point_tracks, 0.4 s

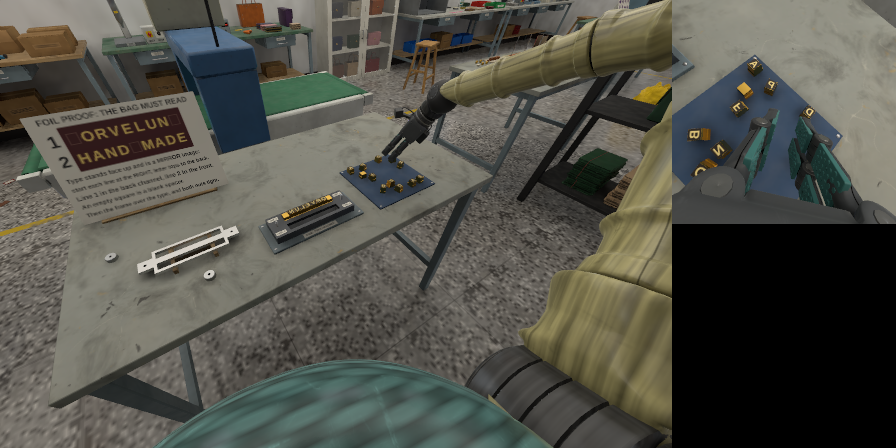R 196 -255 881, -45 43 78, 48 -62 62, 25. Base. Camera 542, 0 -70 -72
0: (414.6, 125.3, 0.787)
1: (388.6, 153.3, 0.867)
2: (393.0, 147.6, 0.895)
base: (0.000, 0.000, 0.000)

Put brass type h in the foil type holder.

0: (422.0, 127.0, 0.815)
1: (396.6, 152.9, 0.902)
2: (402.1, 147.6, 0.927)
